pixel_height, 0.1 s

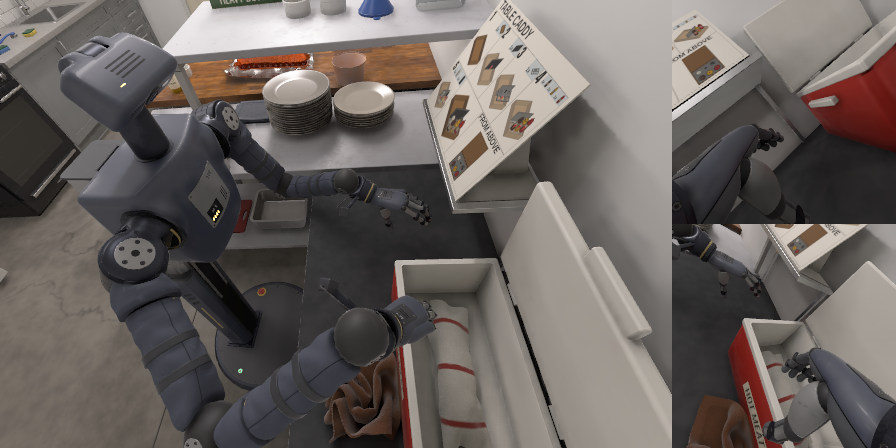R 67 613 215, 0 100 -1, 78 0 63, 74, tips 15 2 124, 21 91 126, 4 91 125, -13 92 122, -27 92 108. L 146 733 564, 50 85 -19, -78 53 32, 96, tips 15 13 122, 21 -106 124, 4 -106 125, -12 -107 122, -28 -105 102. Base. Camera 848, -7 78 62, 100 9 0

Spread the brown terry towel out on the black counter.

R382328232501482500501t500500500i500500500m500500500r500500500l500502500 L407224115t500500500i499499500m500500500r500500500l500499500 B500500500
